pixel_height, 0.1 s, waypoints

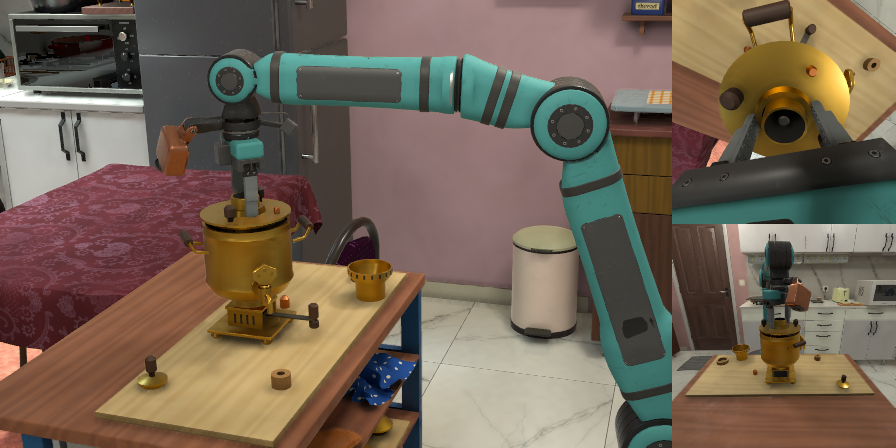R -174 471 1595, 0 100 0, 36 0 -93, 67. Camera 722, -1 31 95, 100 3 0

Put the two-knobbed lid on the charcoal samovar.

R245210238500500500490
